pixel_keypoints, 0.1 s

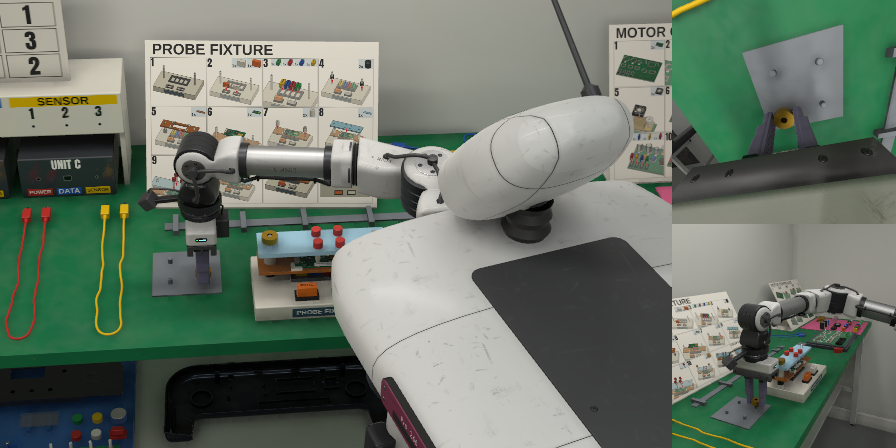R -221 76 1861, -3 80 60, -11 -60 79, 26. Camera 1205, 3 -80 -60

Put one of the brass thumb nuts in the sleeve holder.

R364483501367581502367557500
